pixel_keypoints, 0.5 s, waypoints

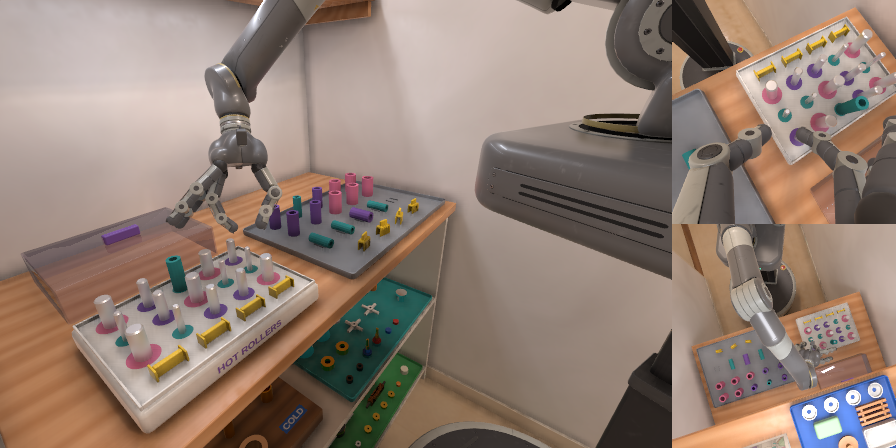R -178 -7 639, 13 99 -7, -95 10 -30, 32, tips 0 -29 175, 30 124 157, 0 27 178, -30 124 157. Base. Camera 392, -2 -90 -43

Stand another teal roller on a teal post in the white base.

R469408553480481647459490627t500500500i500500499m500500500r500500499 B500500500
